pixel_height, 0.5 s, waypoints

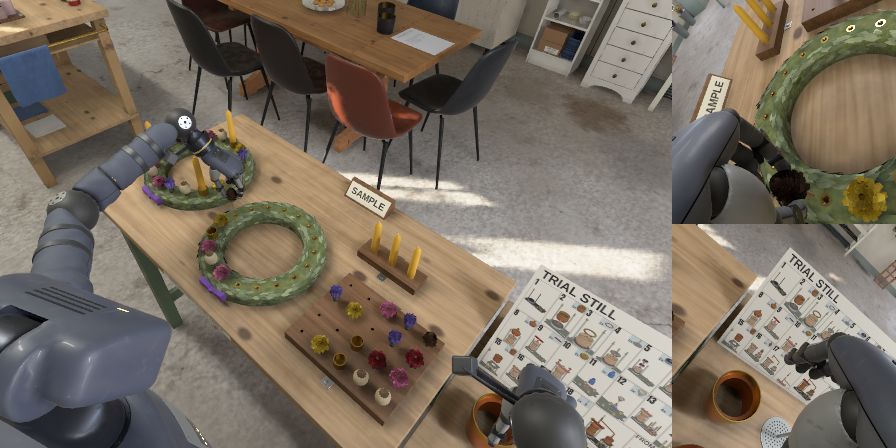R 297 653 226, 0 100 0, 65 0 76, 96, tips 15 -12 123, 21 106 124, 4 106 125, -13 107 122, -28 104 102. L -256 778 823, 0 100 0, -98 0 21, 15, tips 15 -26 124, 15 -67 125, 7 -45 63, -11 -43 56, -22 -41 51. Base. Camera 869, 3 73 68, 100 -4 0

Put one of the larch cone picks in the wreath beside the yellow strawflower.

R510407216 L232203051500500500485t500491498i501508498m500501500r500500500l501501501 B500500500
